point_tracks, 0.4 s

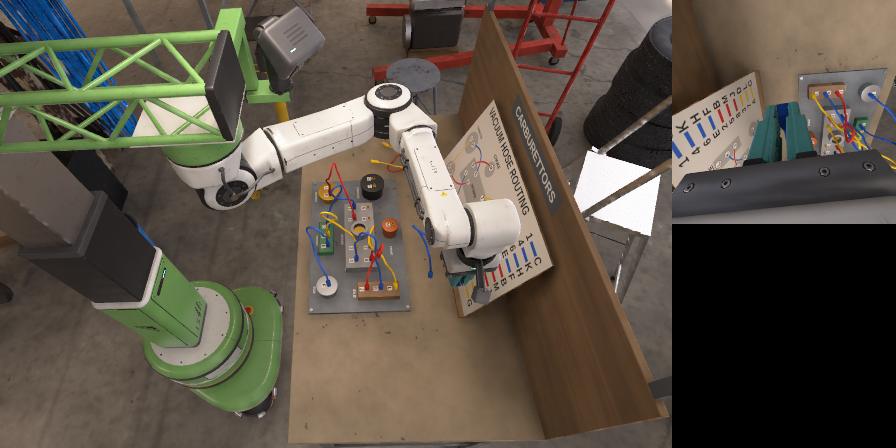R 257 114 810, 4 51 86, -99 13 -3, 12. Base. Camera 1125, -7 -55 -84
0: (472.1, 251.7, 0.707)
1: (464.6, 276.1, 0.811)
2: (449.6, 278.2, 0.810)
base: (0.000, 0.000, 0.000)

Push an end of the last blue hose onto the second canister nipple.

0: (472.3, 246.7, 0.703)
1: (461.9, 270.7, 0.808)
2: (452.6, 272.5, 0.807)
